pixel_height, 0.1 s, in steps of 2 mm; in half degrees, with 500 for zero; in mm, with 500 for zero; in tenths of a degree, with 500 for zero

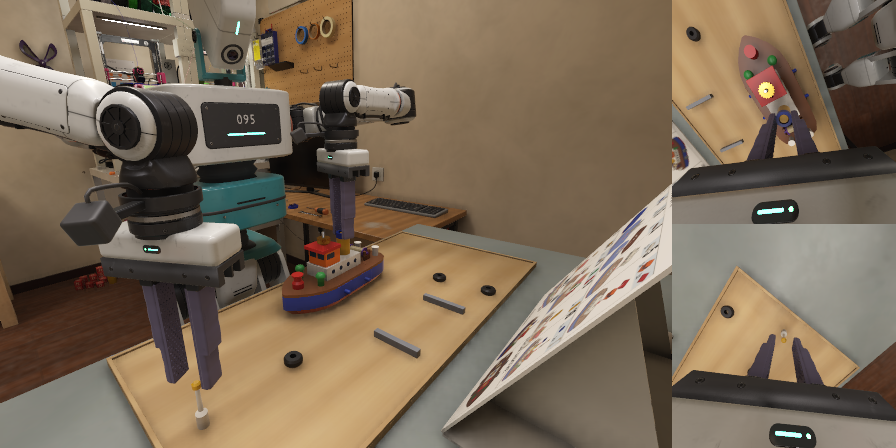R -165 255 304, 0 100 0, -97 0 24, 32. L 9 211 656, 0 100 -1, -48 0 88, 28. Base. Camera 1161, -1 29 96, 100 3 0

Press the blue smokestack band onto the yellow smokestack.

R197394437500500500497 L342230474501500500490 B500500500
